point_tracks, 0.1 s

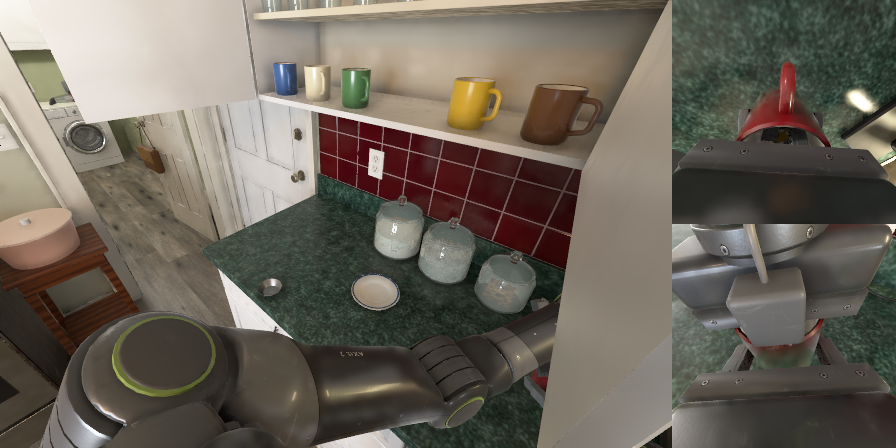R 439 325 579, 8 -4 100, 99 -6 -9, 75. L 444 334 582, 14 87 48, 99 -9 -11, 11. Camera 678, 0 -83 -55
0: (601.2, 427.2, 0.459)
1: (526.6, 383.1, 0.583)
2: (576.3, 382.7, 0.574)
10: (567.4, 347.9, 0.524)
11: (560.5, 386.1, 0.580)
12: (544.0, 386.5, 0.584)

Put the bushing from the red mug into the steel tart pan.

0: (601.6, 427.2, 0.458)
1: (529.4, 383.0, 0.582)
2: (573.9, 382.6, 0.574)
10: (567.1, 348.1, 0.523)
11: (559.1, 386.4, 0.580)
12: (545.0, 386.7, 0.583)
